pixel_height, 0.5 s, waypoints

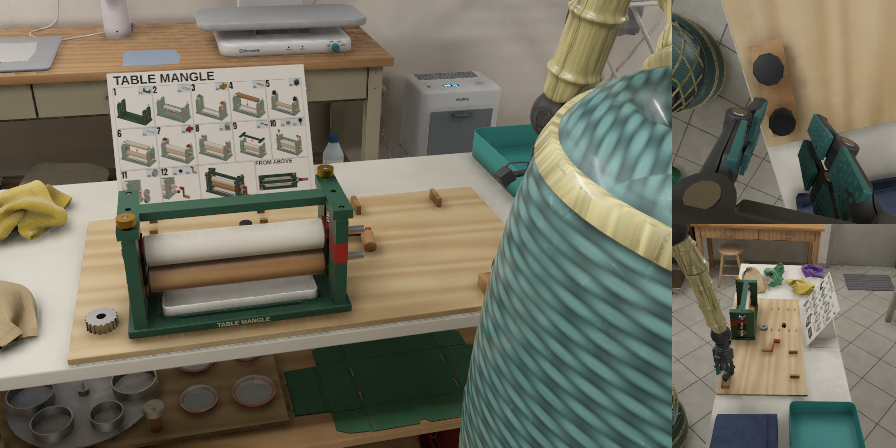R 357 604 1028, 0 100 0, 28 0 96, 45. Base. Camera 706, 1 49 87, 100 -2 0

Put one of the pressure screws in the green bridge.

R533254077500500500500
